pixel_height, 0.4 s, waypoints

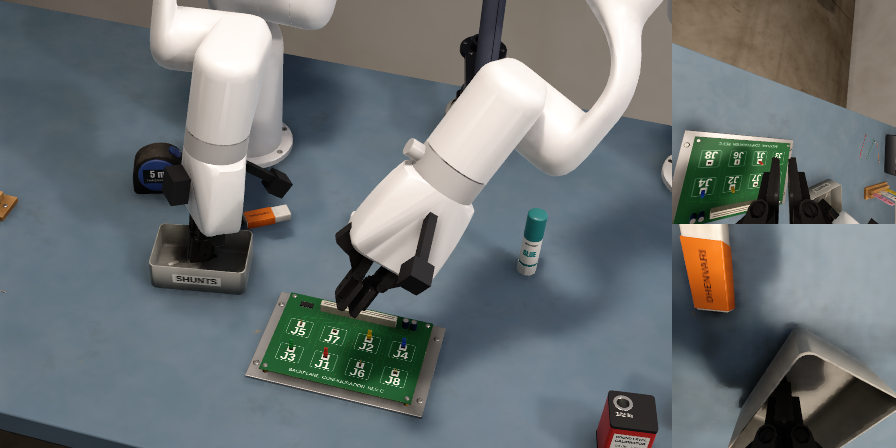R -128 964 1047, -14 99 -7, 43 0 -90, 0. L 60 840 848, -53 81 -25, -85 -53 7, 8. Camera 996, 3 66 75, 100 -4 0

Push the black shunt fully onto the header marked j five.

R200239038500500500500 L357289156500500500501
